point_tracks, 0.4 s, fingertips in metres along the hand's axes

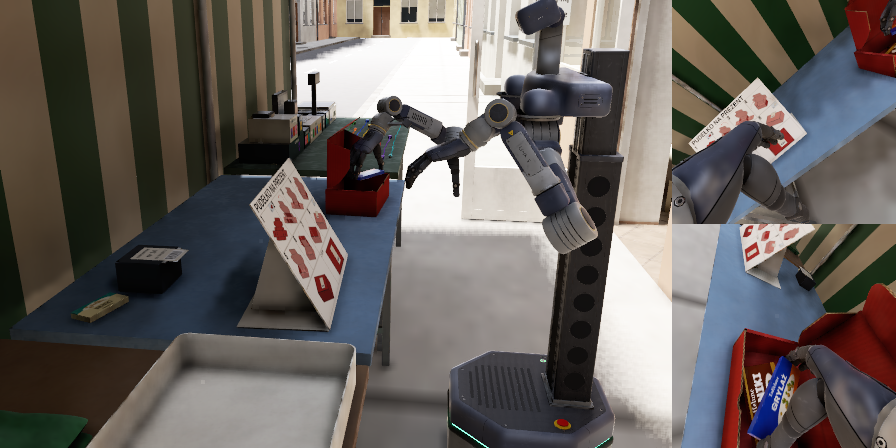R 104 -169 2056, -3 94 35, -70 23 -67, 96, tips 16 -21 118, 21 109 122, 4 109 124, -12 108 121, -28 103 103. L 239 -90 1525, -16 93 34, 96 22 -14, 96, tips 15 11 123, 21 -104 125, 4 -105 126, -12 -105 122, -28 -104 102. Base. Camera 1398, -1 -95 -31
0: (368.0, 136.3, 2.014)
1: (377.9, 169.1, 2.095)
2: (354.5, 175.1, 2.017)
3 thumb: (0.016, -0.021, 0.118)
4 index: (0.021, 0.109, 0.122)
5 middle: (0.004, 0.109, 0.124)
6 ring: (-0.012, 0.108, 0.121)
7 little: (-0.028, 0.103, 0.103)
10: (442.8, 138.8, 1.484)
11: (455.5, 191.3, 1.516)
12: (408.9, 181.3, 1.533)
13 thumb: (0.015, 0.011, 0.123)
14 index: (0.021, -0.104, 0.125)
15 middle: (0.004, -0.105, 0.126)
16 ring: (-0.012, -0.105, 0.122)
17 little: (-0.028, -0.104, 0.102)
base: (0.000, 0.000, 0.000)

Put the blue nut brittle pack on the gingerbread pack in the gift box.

0: (366.5, 138.7, 2.019)
1: (376.4, 171.3, 2.100)
2: (353.0, 177.4, 2.022)
3 thumb: (0.014, -0.017, 0.119)
4 index: (0.021, 0.105, 0.123)
5 middle: (0.005, 0.103, 0.125)
6 ring: (-0.012, 0.104, 0.121)
7 little: (-0.028, 0.104, 0.103)
10: (443.0, 138.9, 1.485)
11: (455.8, 191.4, 1.517)
12: (409.2, 181.5, 1.534)
14 index: (0.021, -0.105, 0.124)
15 middle: (0.004, -0.104, 0.126)
17 little: (-0.028, -0.104, 0.103)
